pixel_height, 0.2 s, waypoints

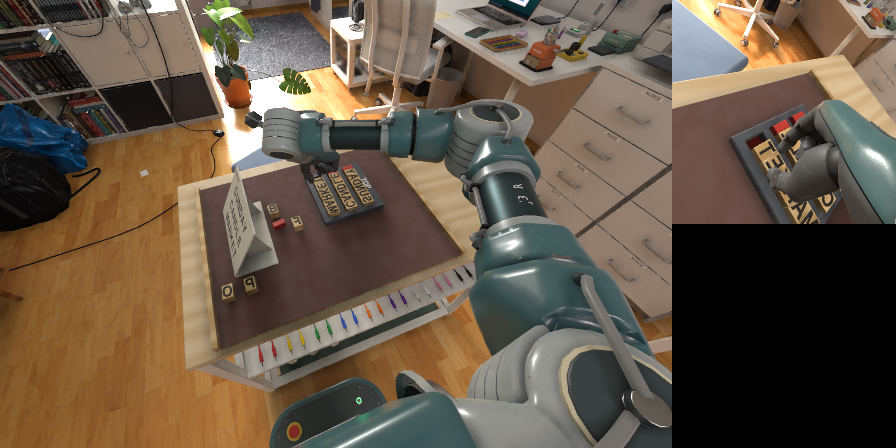R -53 473 494, -5 100 5, 59 -1 81, 8, tips 15 31 124, 16 64 125, 6 43 74, -10 40 65, -21 39 59. Base. Camera 550, 0 81 58, 100 0 0

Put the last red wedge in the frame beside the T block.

R303184077502459505503t499497501i500501501m500500501r500500500l500500500 B500500500
